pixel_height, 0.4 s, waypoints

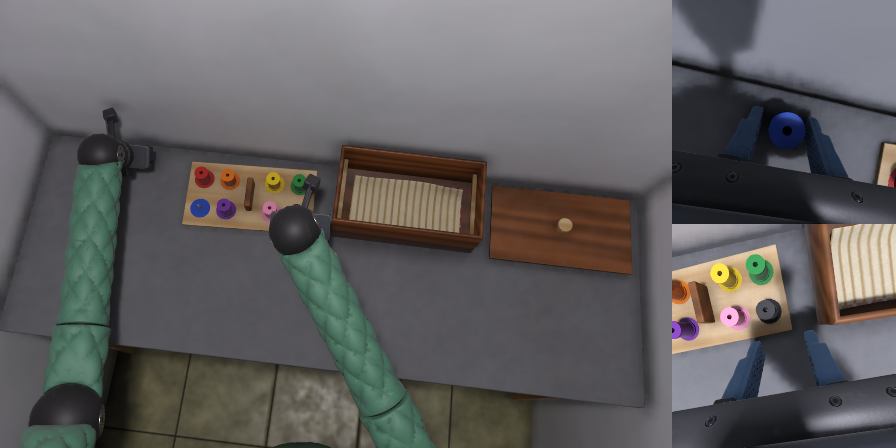R -58 1150 368, 3 93 37, 100 0 -7, 44. L -450 1268 569, 5 91 42, 99 0 -11, 44. Camera 1288, 1 95 30, 100 -1 0

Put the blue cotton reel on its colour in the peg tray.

R304221138501500500500 L140153022
